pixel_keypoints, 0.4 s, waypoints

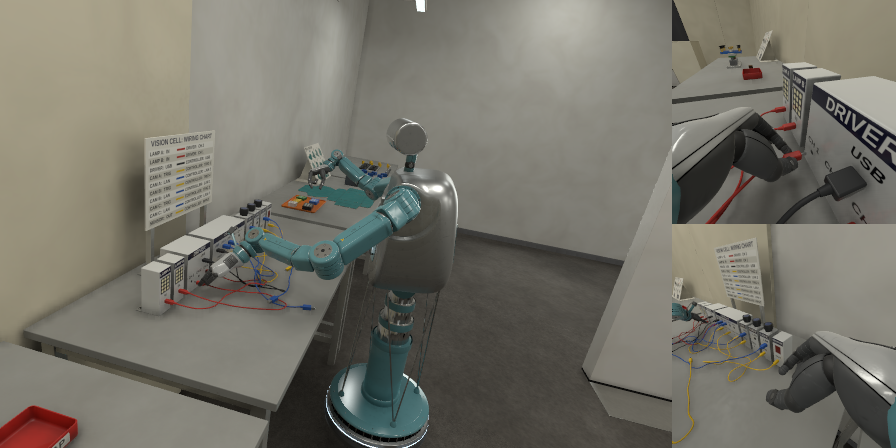R -101 -189 2010, -3 92 -39, -98 -10 -17, 16, tips 15 25 125, 15 69 125, 6 43 74. L -435 190 1305, -73 60 32, 18 -28 94, 0, tips 16 -38 123, 16 -59 125, 7 -45 62. Base. Camera 694, 14 -94 -31

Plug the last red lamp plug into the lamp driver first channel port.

R480412500484443501475442499t500500500i500499500m500500499 L389553499367583501364587501t501487495i502515495m500500500 B500500500
